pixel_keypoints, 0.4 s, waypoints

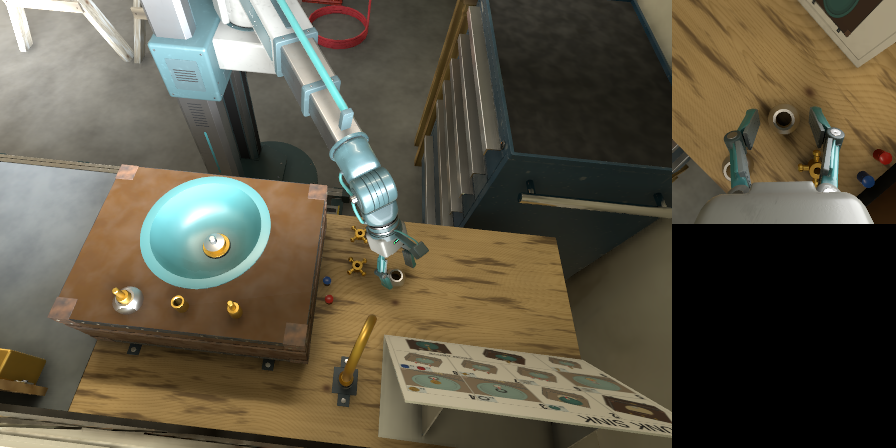R 139 108 842, 30 75 58, -74 58 -36, 64. Camera 823, 3 -49 -87

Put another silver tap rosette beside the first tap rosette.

R547519525
